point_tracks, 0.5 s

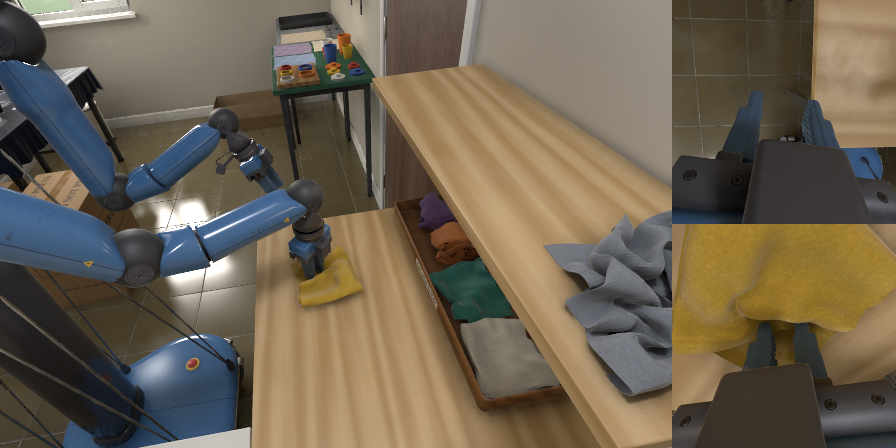R -53 112 885, 4 74 67, -58 56 -59, 21. L -169 -100 1033, 49 67 56, -2 65 -76, 40. Base. Camera 668, -8 -76 -65
0: (308.6, 233.4, 0.805)
1: (318.1, 263.9, 0.897)
2: (307.7, 274.7, 0.873)
10: (248.9, 154.7, 0.965)
11: (273.7, 193.8, 1.010)
12: (276.8, 181.5, 1.055)
base: (0.000, 0.000, 0.000)

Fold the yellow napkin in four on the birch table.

0: (309.4, 233.3, 0.808)
1: (317.6, 265.0, 0.898)
2: (309.7, 273.2, 0.879)
10: (249.1, 154.7, 0.965)
11: (273.8, 193.8, 1.010)
12: (277.0, 181.6, 1.055)
